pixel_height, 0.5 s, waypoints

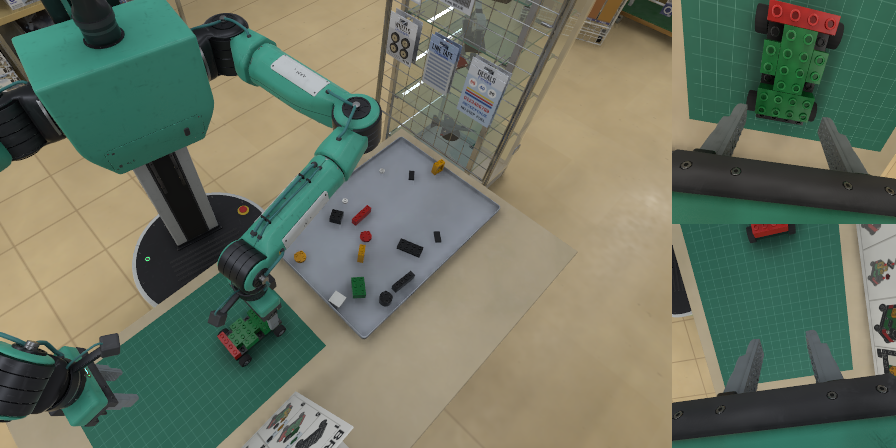R -352 751 162, 20 96 18, 68 -1 -73, 46. L -155 881 351, 0 100 0, -71 0 71, 76. Base. Camera 963, 1 84 55, 100 -1 0

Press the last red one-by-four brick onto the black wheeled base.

R121386212500500500500 L302261095500434501503 B500500500
